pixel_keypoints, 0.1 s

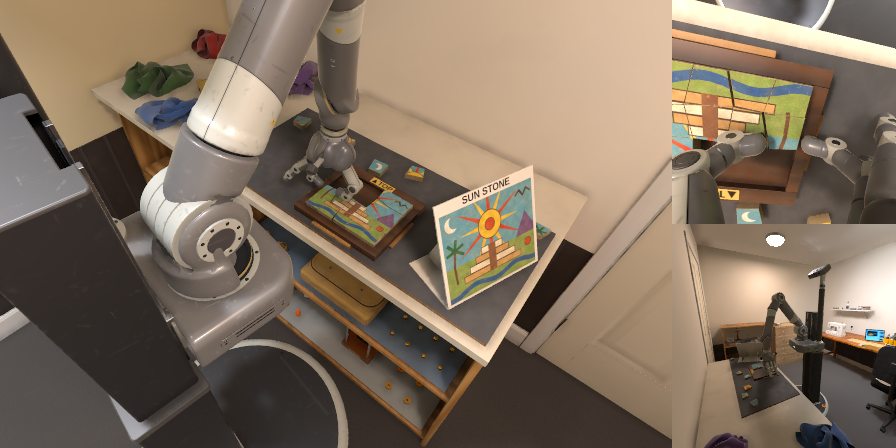R -18 -89 1057, -7 65 76, -84 -45 30, 40, tips 0 -33 158, 30 113 167, 0 30 160, -30 110 169. Base. Camera 1570, 3 -67 -74

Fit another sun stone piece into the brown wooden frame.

R495393499503456498482439501t500500500i500511491m500500500r500512491 B500500500
